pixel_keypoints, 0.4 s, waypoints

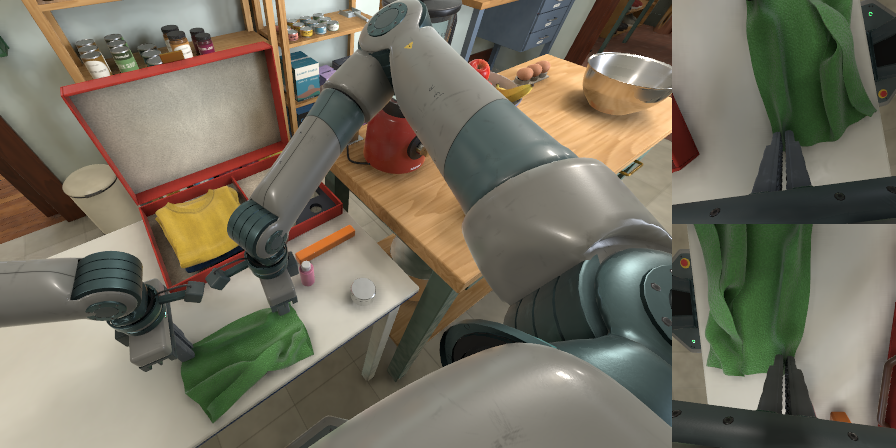R -114 175 644, 0 65 76, -43 -69 58, 5. L -291 246 584, 0 65 76, 44 69 -58, 6. Base. Camera 624, 0 -65 -76

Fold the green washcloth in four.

R436576492447625496444615491 L320650491349694496348680490 B500500500
